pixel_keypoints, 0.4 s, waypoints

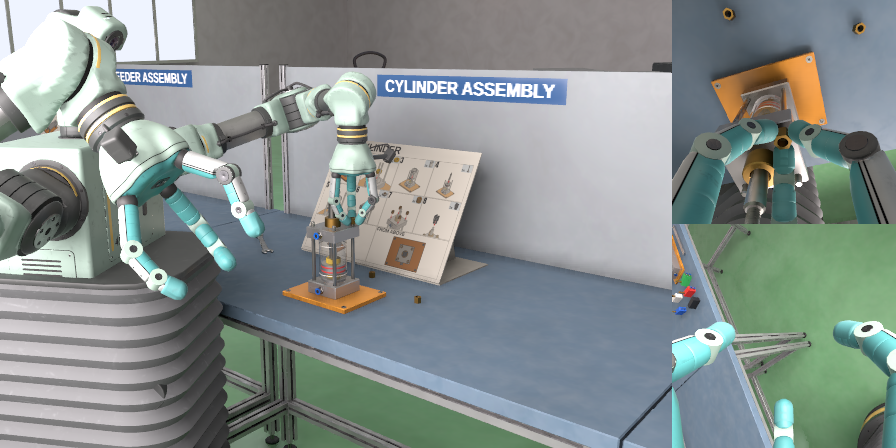R -115 30 699, 63 77 -5, -69 59 43, 86, tips 0 -51 147, 45 25 147, -45 25 147. L 34 -14 1445, 1 97 25, 89 10 -45, 11, tips 0 13 147, 12 -8 148, -12 -7 147. Base. Camera 504, -2 -97 -24

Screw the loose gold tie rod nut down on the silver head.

R304401500413498501348589498t500499500i500500500m499500500 L515389498522478502510479494t500497499i497503498m503502499 B500500500
